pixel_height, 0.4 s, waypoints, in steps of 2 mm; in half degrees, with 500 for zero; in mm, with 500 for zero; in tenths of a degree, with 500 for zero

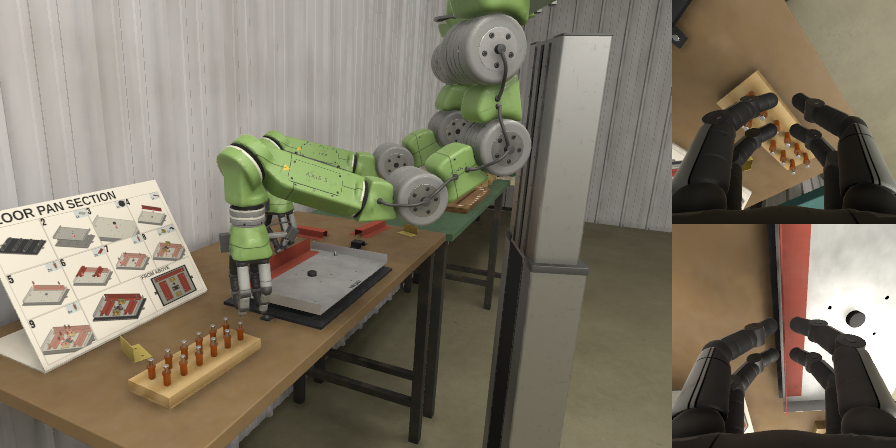R -146 413 1265, 4 100 -2, 89 -4 -46, 12, tips 18 -14 147, 18 14 146, -18 13 146, -18 -14 146. L -145 382 836, 0 100 0, 38 0 -92, 13, tips 19 15 147, 18 -14 147, -18 -15 146, -18 14 147. Base. Camera 1352, 1 27 96, 100 -2 0

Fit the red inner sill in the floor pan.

R276243472501500501501t500500500i500501500m500502500r500499500 L249303485500500500501t500500499i500500500m500499500r500501499 B500500500
